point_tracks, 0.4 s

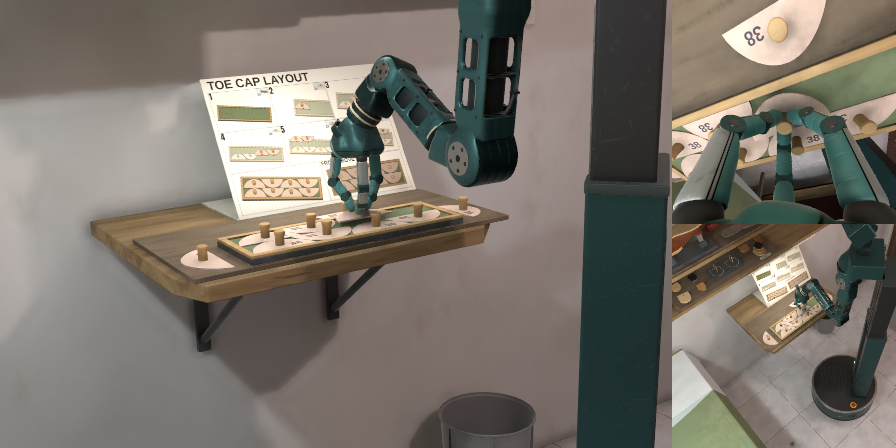R 41 -36 1704, 3 97 26, 94 6 -34, 9, tips 0 -12 152, 11 6 152, -12 7 152. Base. Camera 459, -3 -97 -26
0: (355.9, 138.4, 1.673)
1: (350.2, 203.1, 1.709)
2: (365.2, 203.9, 1.699)
3: (0.000, -0.012, 0.152)
4: (0.011, 0.006, 0.152)
5: (-0.012, 0.007, 0.152)
base: (0.000, 0.000, 0.000)

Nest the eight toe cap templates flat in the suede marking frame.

0: (355.9, 140.6, 1.674)
1: (345.4, 204.9, 1.713)
2: (370.1, 206.3, 1.697)
3: (0.000, 0.016, 0.133)
4: (-0.023, -0.013, 0.122)
5: (0.022, -0.013, 0.123)
